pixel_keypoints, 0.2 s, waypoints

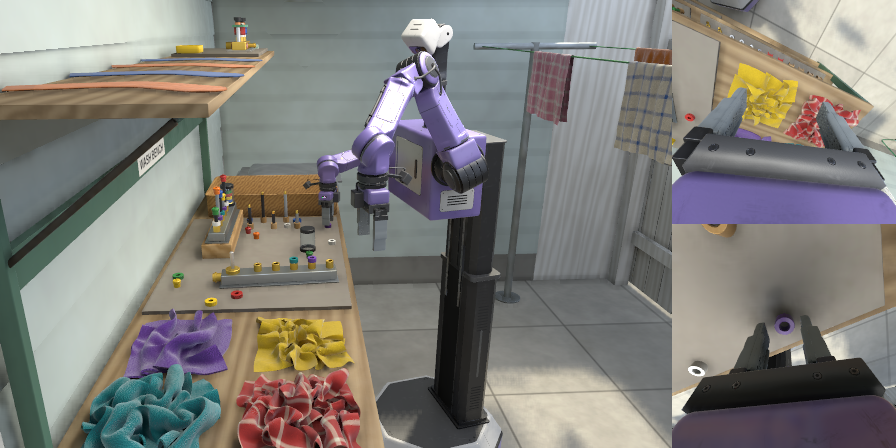R -31 -15 2158, 0 94 34, 24 -33 91, 43. L 81 31 1283, 0 94 33, 28 32 -90, 94. Base. Camera 749, 0 -94 -33

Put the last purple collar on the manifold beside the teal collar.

R491454503 L535443500 B500500500
